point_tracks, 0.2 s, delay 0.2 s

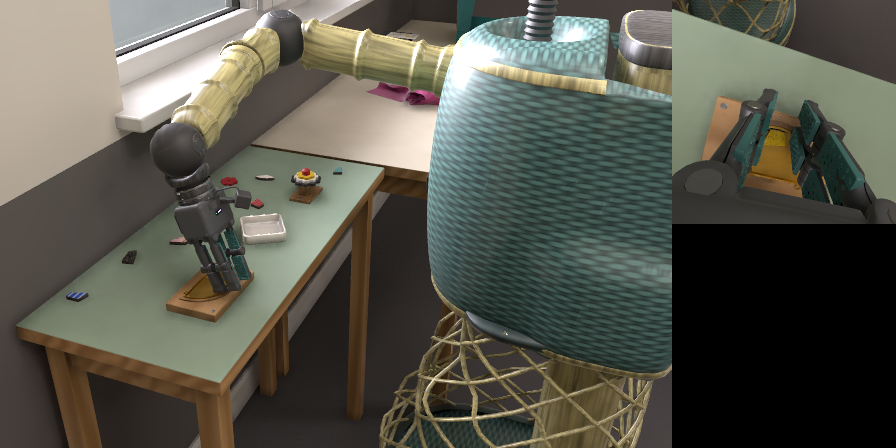R -180 88 1152, 30 89 35, -34 44 -83, 26. Camera 680, 2 -88 -48
0: (202.9, 211.7, 1.110)
1: (235.1, 268.2, 1.171)
2: (222.4, 281.8, 1.133)

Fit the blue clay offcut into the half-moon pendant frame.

0: (206.2, 201.4, 1.095)
1: (241.4, 257.8, 1.161)
2: (221.1, 276.1, 1.109)
